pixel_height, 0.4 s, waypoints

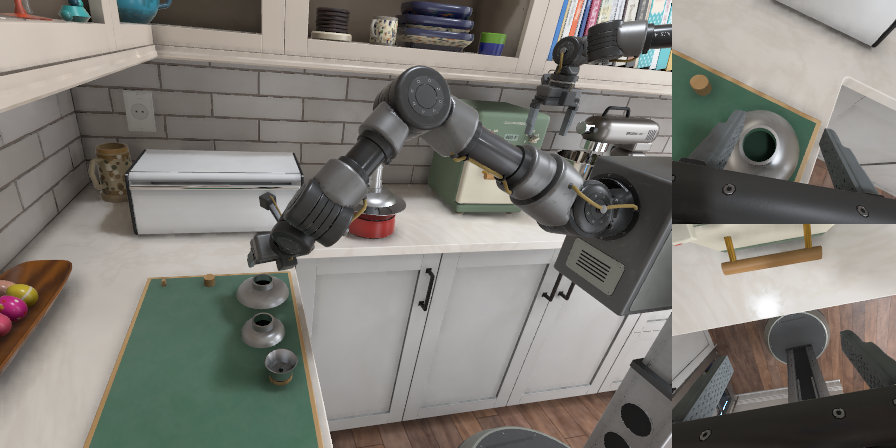R 624 194 1102, 0 100 0, 97 0 25, 110. L -102 438 701, -32 71 63, 89 -1 45, 77. Camera 532, 4 44 90, 100 -8 0

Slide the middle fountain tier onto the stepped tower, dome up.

R545130338 L263261091499499500500
